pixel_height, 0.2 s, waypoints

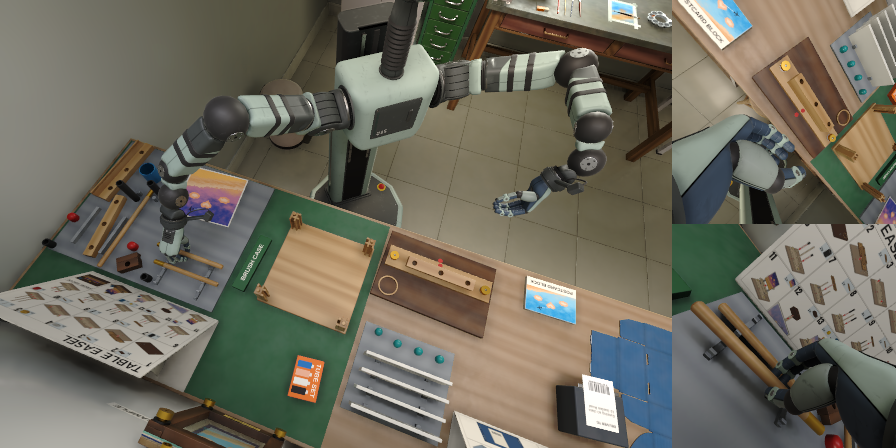R -413 905 313, 0 100 0, -35 0 -94, 9, tips 12 28 104, 20 49 106, 5 50 105, -9 34 50. L 447 717 391, -96 28 -1, -27 -91 32, 20, tips 12 -23 105, 18 -55 105, 4 -55 105, -10 -56 102. Base. Camera 962, 3 91 42, 100 -3 0

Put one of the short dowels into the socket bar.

R184253057500500500491t501512496i499492497m499494497r500501498 L498204244500500500499t500500500i500500500m500501500r500500500 B500500500
